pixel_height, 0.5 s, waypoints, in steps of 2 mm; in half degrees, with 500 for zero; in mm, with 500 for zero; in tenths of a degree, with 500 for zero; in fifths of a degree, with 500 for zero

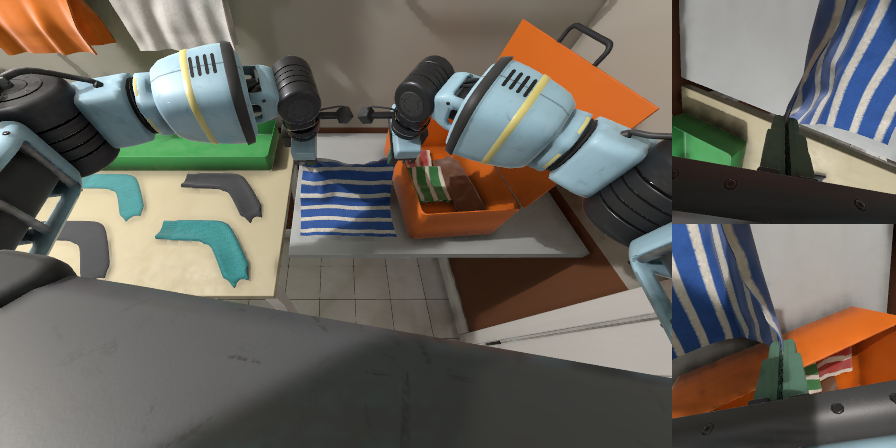R 141 382 442, 0 95 33, -3 -33 95, 2. L -65 380 437, -1 94 34, 2 34 -94, 2. Base. Head 9 57. Camera 1300, 0 84 54, 100 0 0

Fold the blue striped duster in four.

R387154449495502497498 L310153451495500500498 B500500500 E500500
